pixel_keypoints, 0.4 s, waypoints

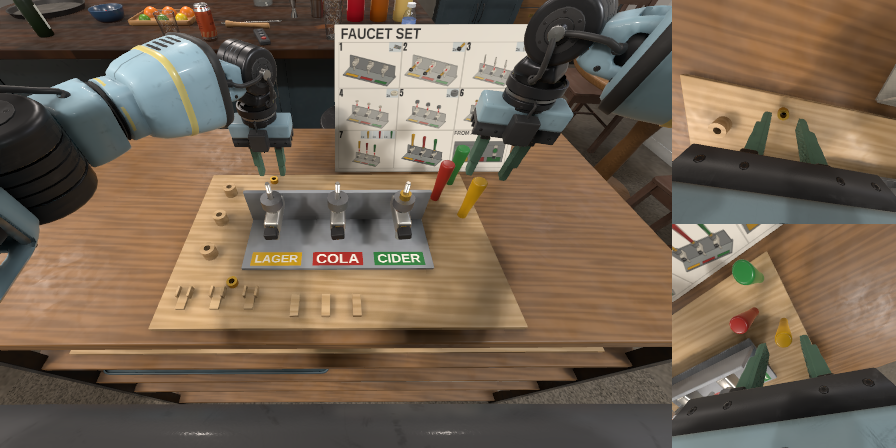R 263 -95 465, 0 63 78, 97 20 -16, 44. L -142 -121 593, 1 63 78, 100 0 -1, 35. Base. Head 0 51. Camera 435, 0 -63 -78

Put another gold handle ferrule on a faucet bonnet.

R688316500 L426361541450430535425430535
